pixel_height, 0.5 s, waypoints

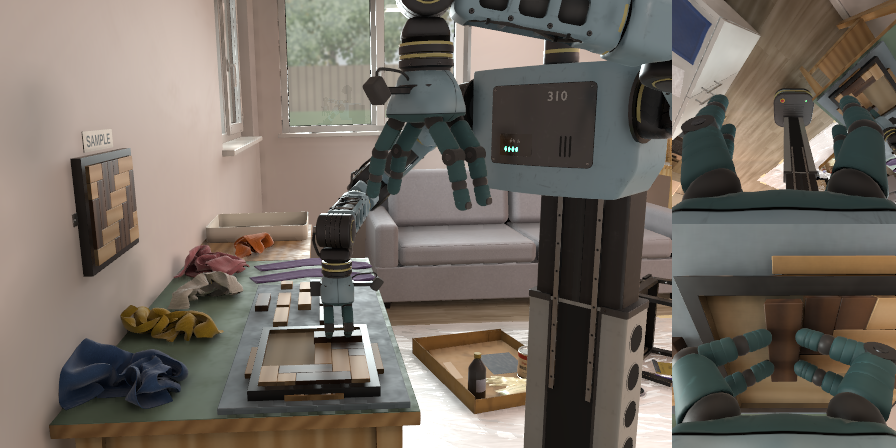R -6 452 1092, 0 100 0, 4 0 -100, 20, tips 19 -18 108, 19 18 109, -19 18 108, -19 -18 109. L 101 95 661, 0 100 0, -66 0 75, 112, tips 19 66 131, 19 -66 131, -19 -66 131, -19 66 131. Camera 491, 0 20 98, 100 2 0

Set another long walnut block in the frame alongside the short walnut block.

R338342030500500500485t500507495i500489493m500489493r500510493 L424189396500500500500
